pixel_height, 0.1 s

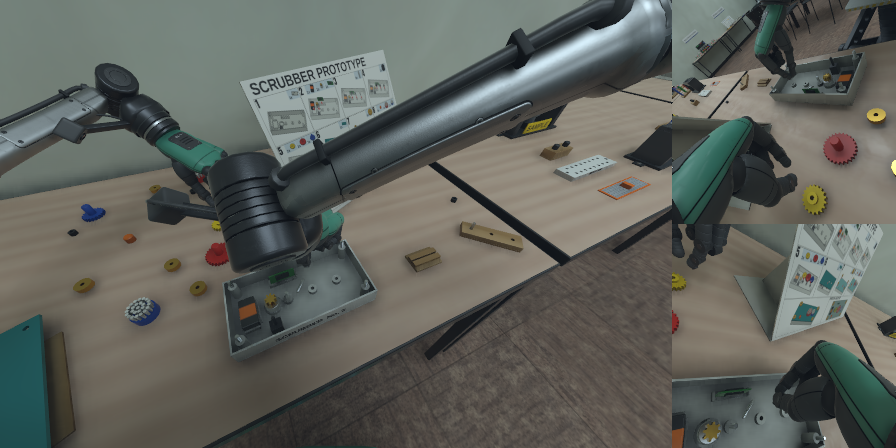R -48 300 214, 0 100 -1, 19 1 98, 0, tips 15 42 124, 16 53 125, 6 43 69, -10 41 61, -21 41 55. L -241 295 347, 8 99 -8, -96 10 26, 1, tips 15 -35 124, 16 -59 125, 6 -43 74, -10 -40 66, -21 -39 59. Base. Head 0 26. Camera 372, 0 72 69, 100 0 0

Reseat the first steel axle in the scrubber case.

R303258073500535499500t501504498i500496499m500500501r500500500l500500500 L219197075501500501499t500500500i500500500m500500499r500500500l500500500 B500500500
